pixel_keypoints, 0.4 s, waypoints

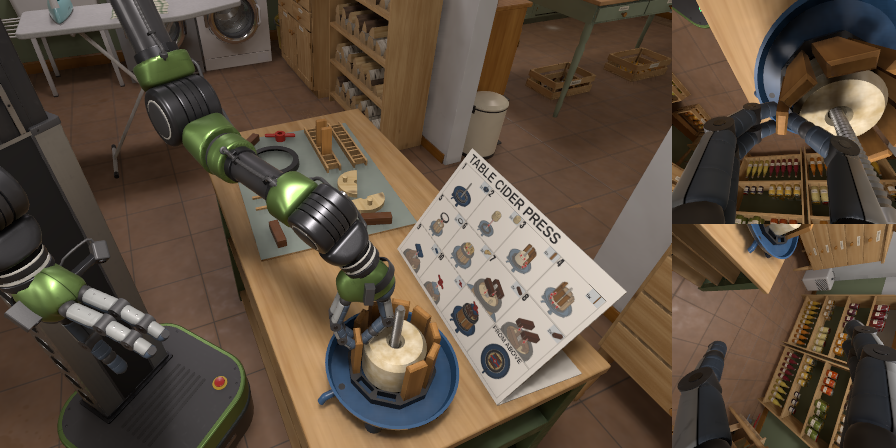R -252 158 537, 71 67 22, 60 -41 -69, 126, tips 0 -75 146, 12 74 147, -12 74 147. L 39 187 725, -6 87 50, 100 1 10, 7, tips 0 10 144, 12 -14 146, -12 -13 146. Base. Camera 773, 1 -74 -67

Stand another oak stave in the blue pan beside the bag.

R213598500t500500500i500500500m500500500 L518576491532661492508664494t500510500i500491500m500491500 B500500500
